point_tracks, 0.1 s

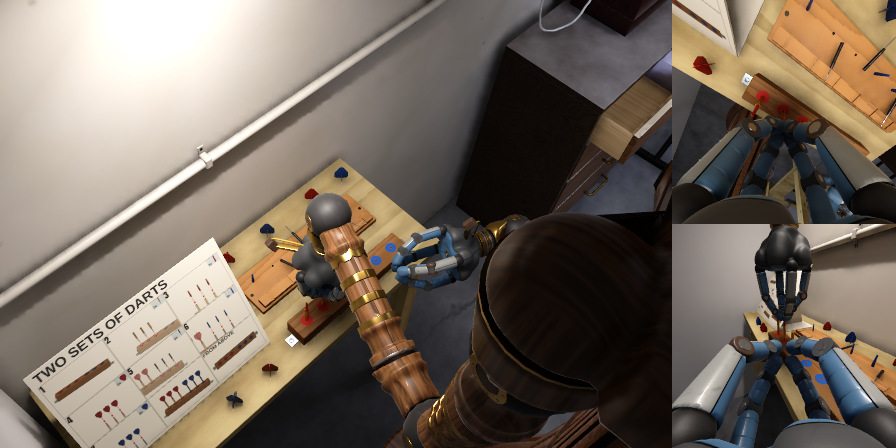R 145 97 1516, -94 28 -20, -25 -18 95, 15, tips 0 -17 179, 17 0 179, 0 17 179, -17 0 179. L -25 137 1468, -4 54 84, -56 -71 43, 0, tips 0 9 178, 10 0 179, 0 -10 179, -8 0 178. Base. Camera 1431, 3 -54 -84
0: (450.6, 251.9, 1.539)
1: (403.7, 269.4, 1.499)
2: (398.2, 265.5, 1.532)
3: (0.000, -0.017, 0.179)
4: (0.017, 0.000, 0.179)
5: (0.000, 0.017, 0.179)
6: (-0.017, 0.000, 0.179)
10: (324.9, 259.4, 1.367)
11: (320.7, 283.8, 1.472)
12: (325.9, 290.8, 1.464)
13: (0.000, 0.009, 0.178)
14: (0.010, 0.000, 0.179)
15: (0.000, -0.010, 0.179)
16: (-0.008, 0.000, 0.178)
base: (0.000, 0.000, 0.000)

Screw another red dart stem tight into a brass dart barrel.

0: (450.6, 251.9, 1.539)
1: (403.7, 269.4, 1.499)
2: (398.2, 265.5, 1.533)
4: (0.018, 0.000, 0.179)
10: (324.9, 259.0, 1.364)
11: (320.3, 283.7, 1.469)
12: (326.4, 290.4, 1.461)
13: (0.001, -0.001, 0.173)
14: (-0.004, 0.000, 0.170)
15: (0.003, 0.008, 0.168)
16: (0.003, -0.001, 0.172)
